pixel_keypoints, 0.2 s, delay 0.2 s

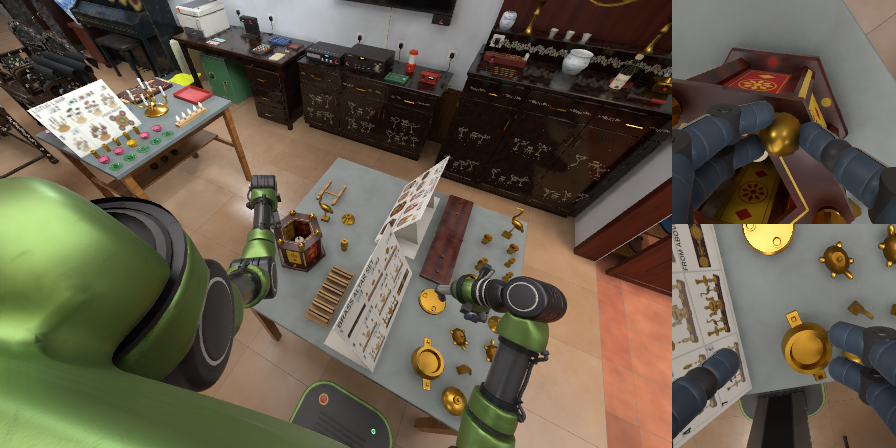R 315 213 684, 10 48 87, 84 43 -34, 53, tips 0 -36 145, 12 35 146, -12 34 146. L -243 -4 1053, 5 74 68, -29 -64 72, 16, tips 0 17 145, 12 -14 146, -12 -18 146. Base. Head 28 53. Camera 1820, 0 -60 -80

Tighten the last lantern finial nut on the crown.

R635602500604607502634632498i500500500m500500500 L432461499439492503441502496t500502500i500498500m500498500 B500500500
